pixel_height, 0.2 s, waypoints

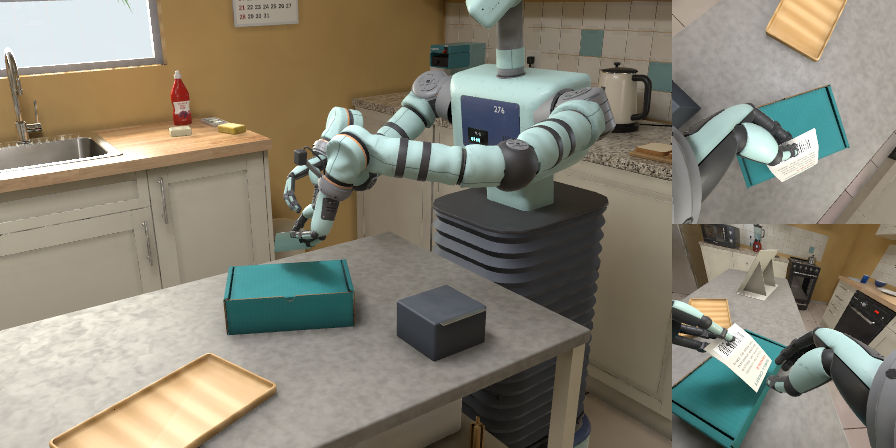R -75 415 1248, 6 84 -54, -99 0 -10, 18, tips 13 24 104, 18 54 105, 3 55 105. L -87 432 1138, -62 53 58, -12 -79 60, 0, tips 13 -33 104, 18 -41 105, 3 -41 105. Base. Camera 605, -1 34 94, 100 3 0

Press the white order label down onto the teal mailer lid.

R302208185500500500499t500500500i500500500m500500500 L297236165499504500500t501487495i499508497m501503498 B500500500
